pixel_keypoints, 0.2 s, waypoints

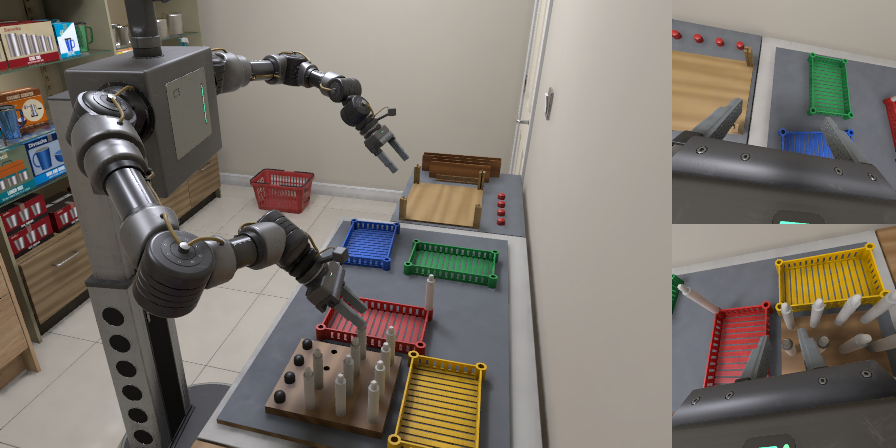R 49 187 1056, 71 67 22, -15 45 -88, 38. L 197 -192 1588, 66 75 7, -39 41 -82, 110. Base. Camera 781, -1 -90 -45

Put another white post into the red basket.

R486592508528634509525660509 L537363500 B500500501
